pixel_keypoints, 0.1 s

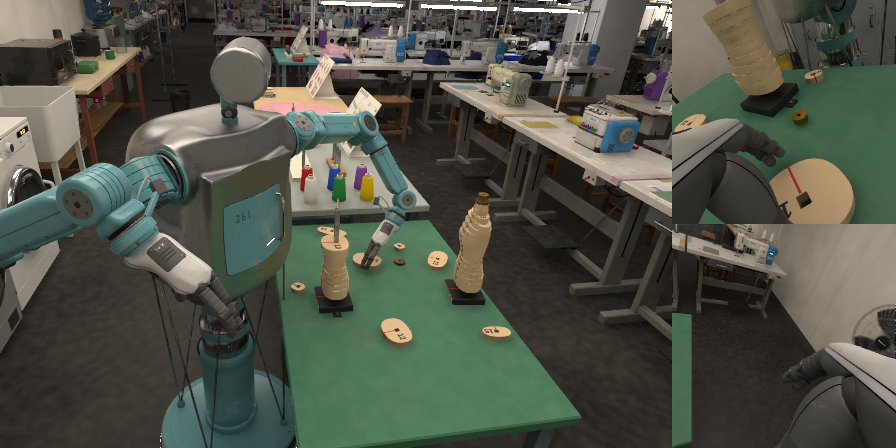R -191 126 707, 13 73 67, 83 29 -48, 96, tips 15 -11 123, 21 103 125, 4 104 125. L 114 110 1624, -34 78 53, 35 -42 84, 96, tips 15 11 123, 21 -104 124, 4 -104 126. Base. Camera 866, 4 -89 -46

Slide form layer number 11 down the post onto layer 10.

R342541500t500499500i500501500m500500500 L546510503536540500527562506t500494501i500506501m500504500 B500500500
